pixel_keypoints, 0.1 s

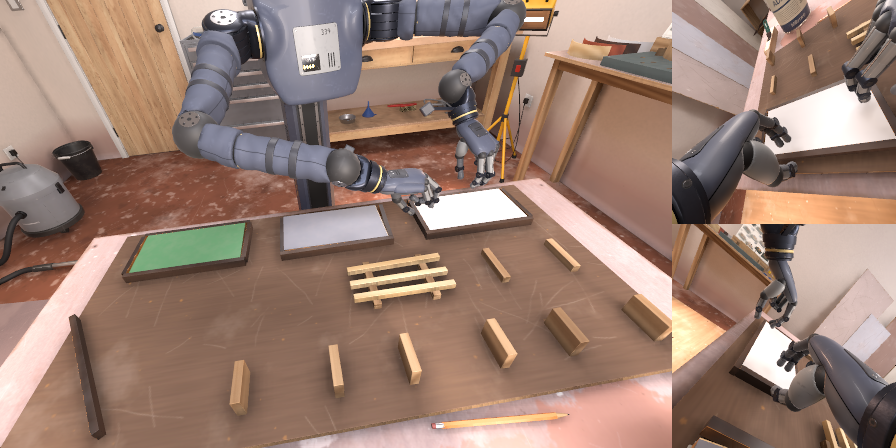R 195 -43 709, 48 64 60, 86 -46 -21, 30, tips 14 24 124, 24 69 125, 6 69 125, -10 40 66, -21 39 60. L 333 -115 767, 6 78 62, -50 -51 70, 31, tips 15 -24 124, 24 -70 125, 6 -70 125, -10 -40 66, -22 -39 60. Base. Camera 482, -6 -78 -63

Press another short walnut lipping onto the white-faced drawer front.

R564413500573478499591464501t500500500i500500500r500500500l499500500 L651364485627425491648439492t500500500i500500501m500500500r500500500l500500499 B500500500
